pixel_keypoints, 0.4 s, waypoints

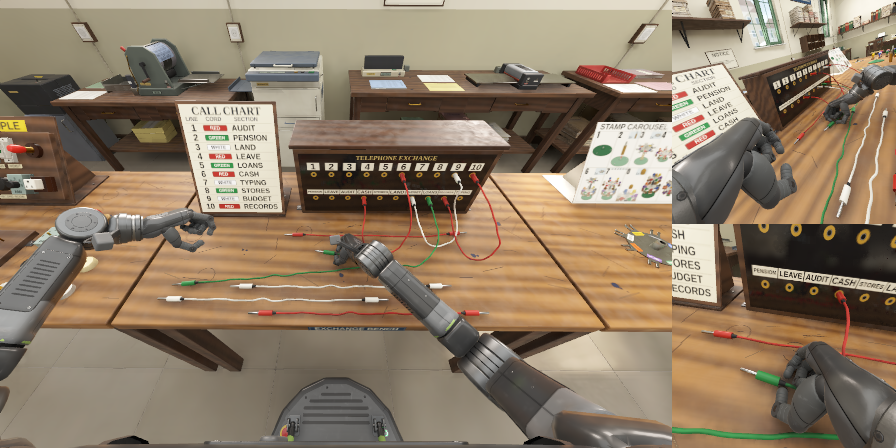R 0 104 742, -50 52 69, 18 -72 67, 7, tips 18 31 106, 18 62 107, 7 44 74, -10 40 66, -21 39 59. L -334 42 589, 53 57 63, -55 79 -26, 7, tips 18 -31 106, 18 -63 108, 6 -43 74, -10 -40 66, -22 -39 59. Base. Head 0 46. Camera 611, 0 -68 -73

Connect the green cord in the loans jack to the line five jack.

R519520503498549507500543498t499504500i500496500m500500500r500500500l500500499 L327481500368530498377514502i500500500m499500499r500500500l501500499 B500500500
